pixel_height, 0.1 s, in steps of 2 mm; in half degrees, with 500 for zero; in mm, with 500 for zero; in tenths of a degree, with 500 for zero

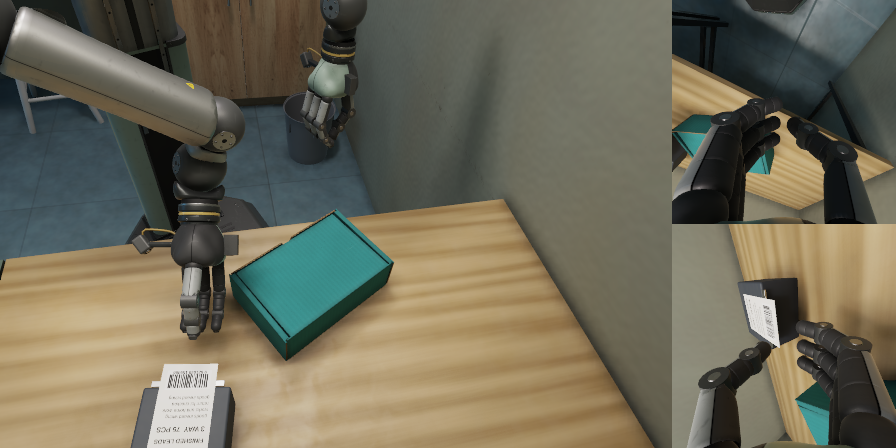R -152 613 295, 4 60 -80, -2 80 60, 28, tips 0 -24 145, 23 22 147, 0 22 147, -23 22 147. L 33 561 684, -3 98 -19, 82 14 56, 6, tips 0 12 145, 23 -11 147, 0 -11 147, -23 -10 146. Base. Camera 1515, 7 77 63, 100 -9 0

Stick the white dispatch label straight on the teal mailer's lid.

R197328447496502499500t500499500i500500500m500500500r500500500 L327132477500500500499t500501499i500499500m500500499r500500500 B500500500
